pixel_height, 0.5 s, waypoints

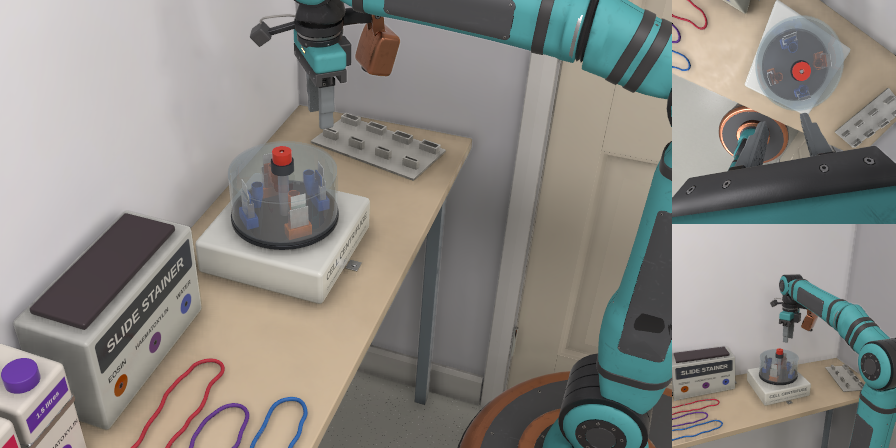R -27 652 1148, 0 100 0, -32 0 95, 45. Camera 943, 0 60 80, 100 0 0

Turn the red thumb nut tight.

done
